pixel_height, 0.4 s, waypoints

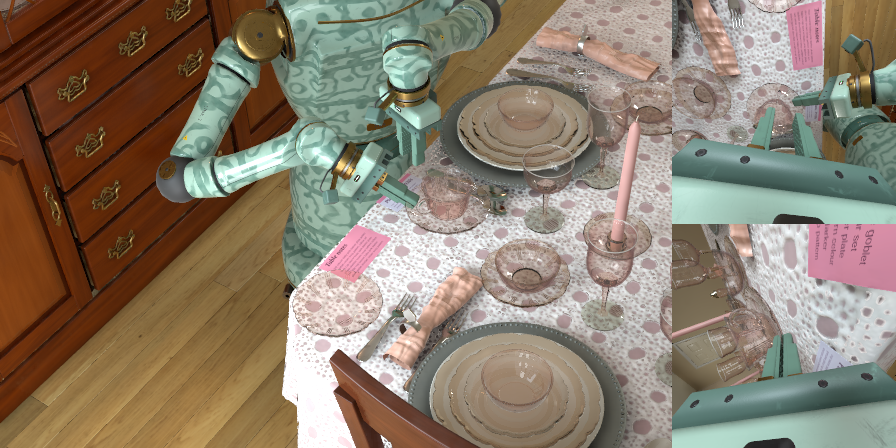R 28 1364 1492, 82 50 -29, -47 87 16, 2. L 33 1208 1441, 0 100 0, -56 0 83, 26. Camera 1400, -6 69 72, 100 8 0

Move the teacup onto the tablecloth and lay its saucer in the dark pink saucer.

R408184072500500499498 L413160174
